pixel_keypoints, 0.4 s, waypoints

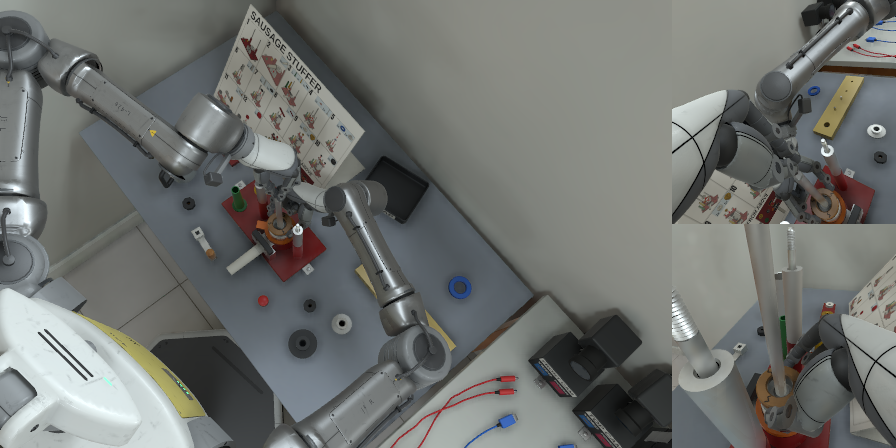R -126 -3 1288, -52 61 60, -65 -74 19, 31, tips 13 19 134, 17 85 135, 7 48 72, -11 44 64. L -113 -63 1100, -5 47 88, -100 5 -8, 0, tips 18 -45 134, 26 -54 136, 7 -54 135, -11 -45 66. Base. Camera 1340, 7 -31 -95

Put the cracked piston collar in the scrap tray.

R470444494450504495440487493t503534491i504465491m500501495r500501497 L439399504437452503447451503t500493498i499505499m500502499r500500500 B500500500
